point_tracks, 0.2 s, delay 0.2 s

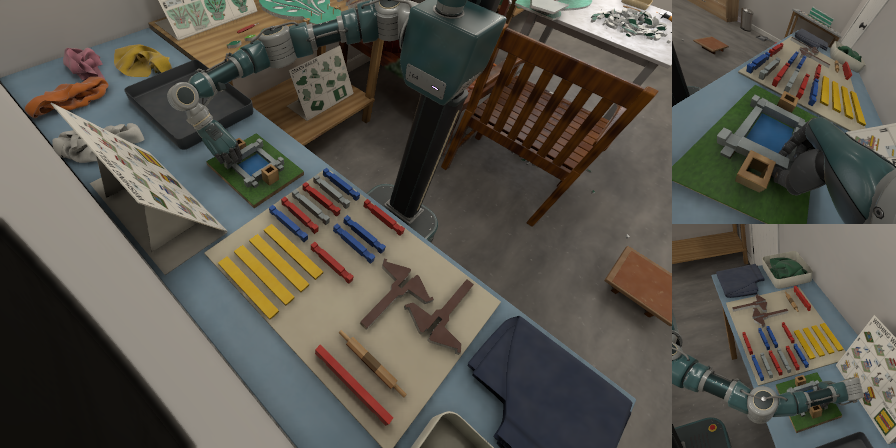R -312 -208 1088, 9 42 90, 70 62 -36, 5, tips 15 31 124, 16 59 126, 6 44 72, -10 41 64, -21 39 58. Base. Camera 835, 6 -57 -82
0: (219.8, 130.9, 0.979)
1: (232.4, 154.0, 1.092)
2: (237.3, 158.4, 1.083)
3: (0.015, 0.031, 0.124)
4: (0.016, 0.059, 0.126)
5: (0.006, 0.044, 0.072)
6: (-0.010, 0.041, 0.064)
7: (-0.021, 0.039, 0.058)
base: (0.000, 0.000, 0.000)

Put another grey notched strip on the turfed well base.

0: (219.5, 126.3, 0.973)
1: (232.4, 151.7, 1.083)
2: (236.5, 155.4, 1.075)
3: (0.015, 0.034, 0.124)
4: (0.017, 0.057, 0.124)
6: (-0.010, 0.041, 0.065)
